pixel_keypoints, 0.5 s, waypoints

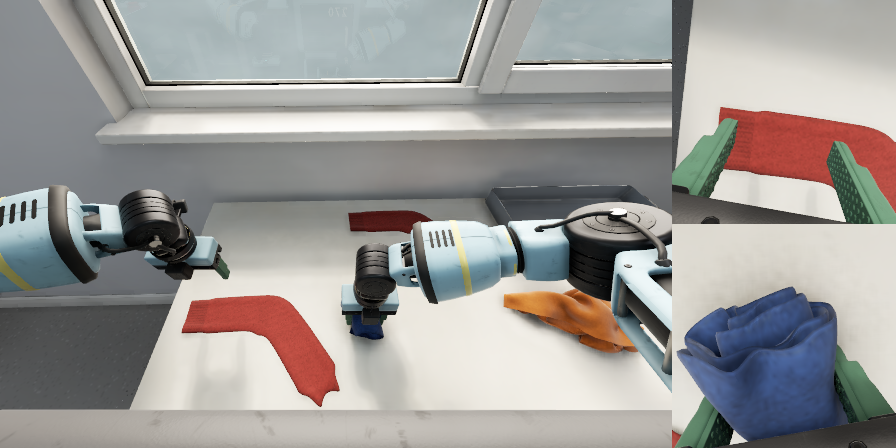R 66 219 618, -1 67 74, 100 0 1, 62. L -280 106 578, 0 54 84, 100 0 0, 70. Base. Head 0 48. Camera 1380, 0 -67 -74

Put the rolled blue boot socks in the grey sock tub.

R533603502512640502543640501 L343534501 B500500500 E500500
